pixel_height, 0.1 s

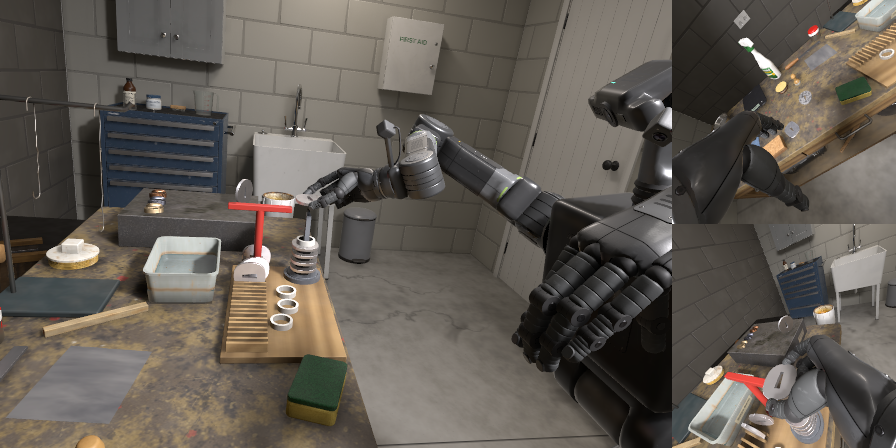R -21 228 823, -83 53 -17, -23 -5 97, 36, tips 16 12 124, 15 82 126, 7 45 62, -10 43 56, -22 42 51. L 232 173 301, 0 100 0, 99 0 16, 96, tips 15 12 123, 21 -106 124, 4 -106 125, -13 -107 122, -28 -104 102. Base. Camera 411, 4 32 95, 99 -12 0

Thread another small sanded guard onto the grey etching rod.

R312200180496504504485t502518498i501482498m500500500r500499501l501500500 L592338238 B500500500
